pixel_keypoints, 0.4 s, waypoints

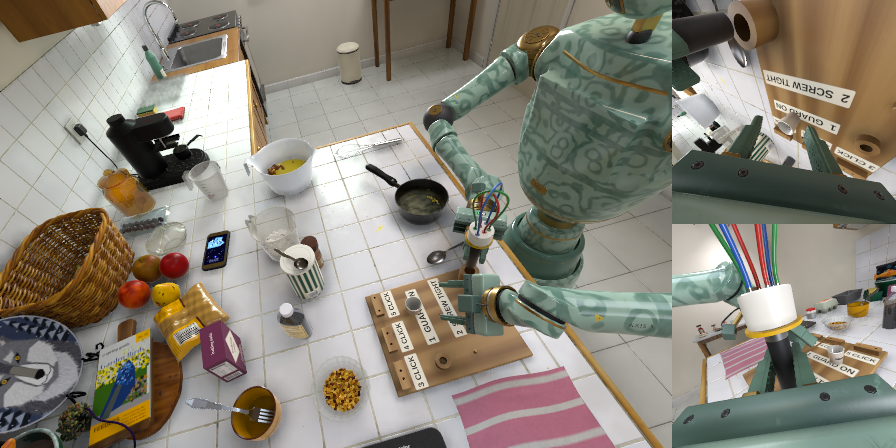R 311 71 686, -37 75 -55, -92 -19 36, 23. L 243 169 670, -39 17 90, -3 98 -20, 58. Base. Camera 736, -16 -64 -75

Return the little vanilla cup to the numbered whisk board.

R642488502642548508631545497 L687623488642629512624589464 B500500500
